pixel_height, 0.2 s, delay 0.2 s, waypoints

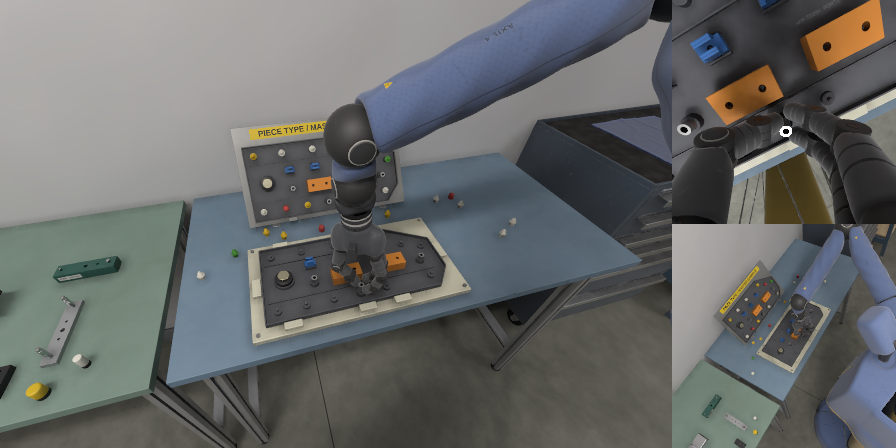R 56 553 399, 10 99 -5, 96 -11 -27, 2, tips 0 -12 177, 15 9 177, -15 16 178. Head -2 43. Camera 595, 0 68 73, 100 0 0

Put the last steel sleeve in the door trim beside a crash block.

R360280039500500499498t500504498i500500500m500494498
